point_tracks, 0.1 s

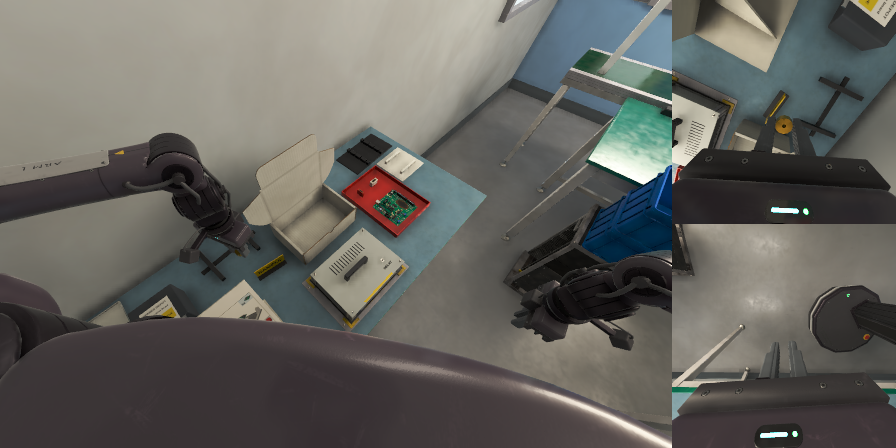R 438 228 578, -1 53 85, -63 65 -41, 12. L -243 65 608, 0 53 85, -92 -33 20, 24. Base. Head 10 58. Camera 743, 0 -53 -85
0: (558.4, 306.4, 0.476)
1: (520.9, 312.9, 0.585)
2: (516.5, 324.0, 0.571)
10: (218.9, 223.5, 0.506)
11: (230.9, 245.8, 0.612)
12: (245.5, 251.8, 0.603)
base: (0.000, 0.000, 0.000)
head: (0.173, 1.011)

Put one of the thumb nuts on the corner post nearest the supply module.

0: (558.6, 306.5, 0.476)
1: (521.0, 312.9, 0.585)
2: (516.7, 324.1, 0.571)
10: (248.1, 220.8, 0.513)
11: (258.9, 245.5, 0.615)
12: (266.4, 247.0, 0.613)
head: (0.172, 1.011)
